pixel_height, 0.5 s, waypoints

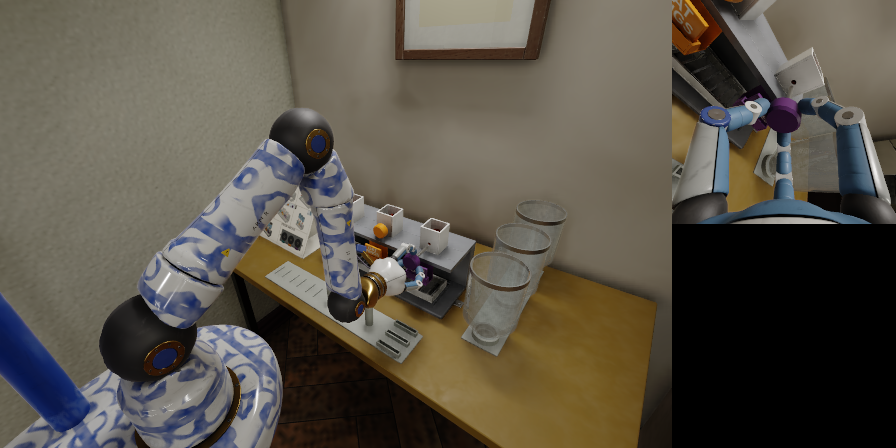R 143 528 660, 64 22 73, 72 -48 -49, 36, tips 0 -27 146, 23 13 146, -22 12 146. Base. Camera 716, -4 52 85, 100 8 0

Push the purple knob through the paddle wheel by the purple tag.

R412257190500500500485t500515493i482488490m517488491 B500500500
